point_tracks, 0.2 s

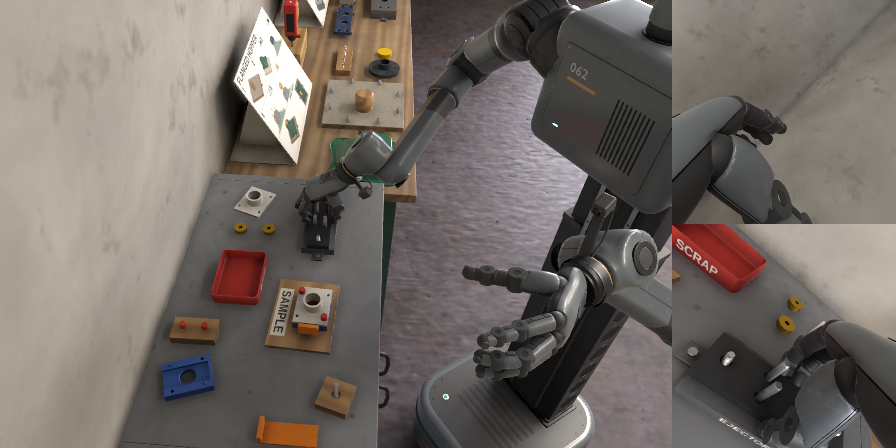R -35 -14 1353, -1 70 71, -100 -6 4, 44, tips 16 17 123, 26 77 124, 6 77 124, -13 40 61. L 165 96 656, -100 1 7, 5 -61 79, 96, tips 17 13 122, 29 -106 123, 6 -107 125, -18 -107 121. Base. Camera 1890, 1 -70 -71
0: (319.6, 178.5, 1.268)
1: (333.6, 217.8, 1.352)
2: (306.5, 216.2, 1.355)
3: (0.016, 0.017, 0.123)
4: (0.026, 0.077, 0.124)
5: (0.006, 0.077, 0.124)
6: (-0.013, 0.040, 0.061)
10: (587.5, 307.5, 0.648)
11: (472.3, 272.8, 0.702)
12: (487.7, 347.2, 0.611)
13: (0.017, 0.013, 0.122)
14: (0.029, -0.106, 0.123)
15: (0.006, -0.107, 0.125)
16: (-0.018, -0.107, 0.121)
base: (0.000, 0.000, 0.000)

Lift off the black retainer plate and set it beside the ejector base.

0: (319.6, 175.6, 1.262)
1: (330.4, 215.1, 1.346)
2: (309.5, 213.8, 1.348)
3: (0.019, 0.045, 0.116)
4: (0.025, 0.061, 0.121)
5: (0.006, 0.062, 0.120)
6: (-0.013, 0.041, 0.059)
10: (587.5, 307.4, 0.648)
11: (472.4, 272.8, 0.702)
12: (487.8, 347.2, 0.611)
